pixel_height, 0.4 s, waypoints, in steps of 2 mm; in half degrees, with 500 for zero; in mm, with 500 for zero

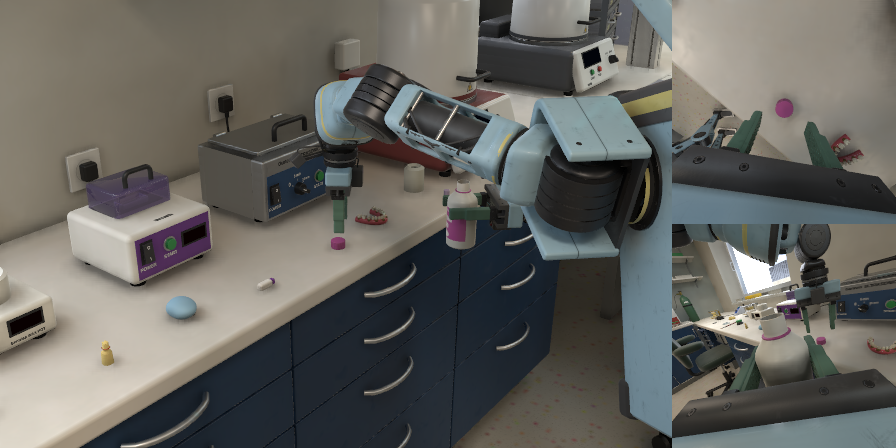R 212 591 1404, -100 0 -7, -7 0 100, 55. L 1 651 1488, 0 100 0, 9 0 100, 60. Camera 1561, -1 41 91, 100 1 0

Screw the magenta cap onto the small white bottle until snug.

R451206486500500500495 L339222452501499501500
